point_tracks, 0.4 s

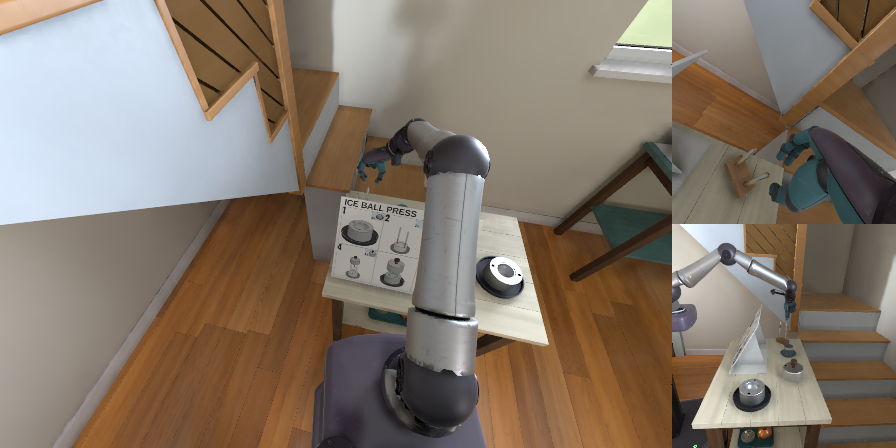R 127 -167 921, 0 61 79, -92 -31 24, 32, tips 15 23 125, 24 70 125, 6 70 125, -9 40 66, -22 39 59. Base. Camera 841, 0 -60 -80
0: (373.8, 149.7, 0.826)
1: (376.7, 179.2, 0.915)
2: (363.2, 175.4, 0.928)
3: (0.015, 0.023, 0.125)
4: (0.024, 0.070, 0.125)
5: (0.006, 0.070, 0.125)
6: (-0.009, 0.040, 0.066)
7: (-0.022, 0.039, 0.059)
base: (0.000, 0.000, 0.000)

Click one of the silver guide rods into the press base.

0: (373.1, 153.6, 0.839)
1: (376.0, 182.1, 0.929)
2: (362.6, 178.4, 0.941)
4: (0.023, 0.070, 0.126)
7: (-0.021, 0.039, 0.059)
